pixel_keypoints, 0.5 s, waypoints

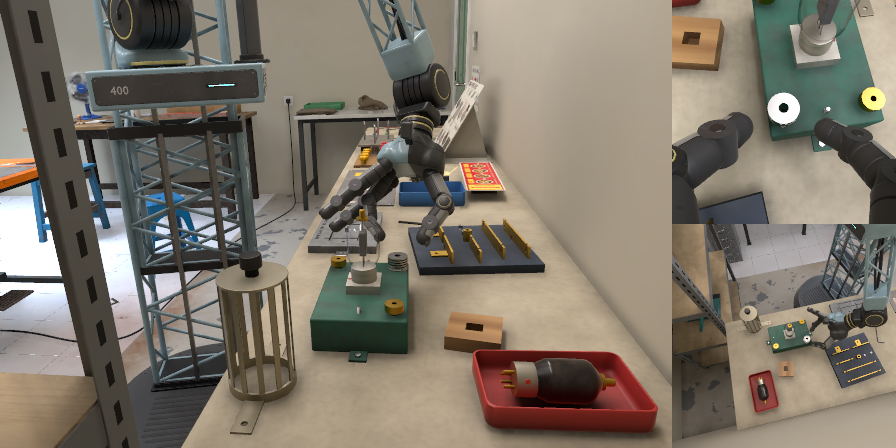R 108 11 838, -18 93 -33, -95 -7 32, 50, tips 0 -38 176, 30 124 157, 0 36 178, -30 125 157. Base. Camera 380, -5 -95 -31

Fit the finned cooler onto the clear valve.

R571442485581544485543539482t500504501i500500499m500496500r500499500 B500500500
